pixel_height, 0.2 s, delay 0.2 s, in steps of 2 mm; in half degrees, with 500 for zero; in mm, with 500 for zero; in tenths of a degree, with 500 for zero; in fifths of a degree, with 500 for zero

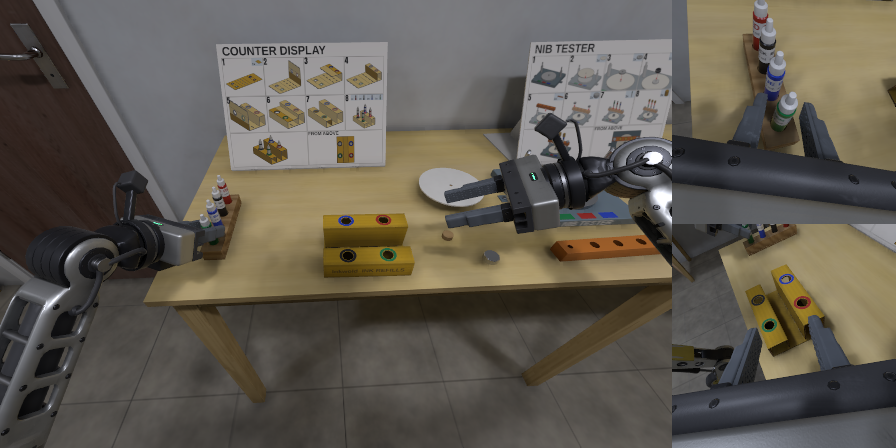R 186 288 328, -85 49 22, 25 0 97, 50. L -237 365 356, 27 57 77, 94 0 -33, 36. Base. Head 0 45. Camera 1206, 0 70 71, 100 0 0

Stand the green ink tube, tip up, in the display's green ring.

R453207459 L207228421500500500464
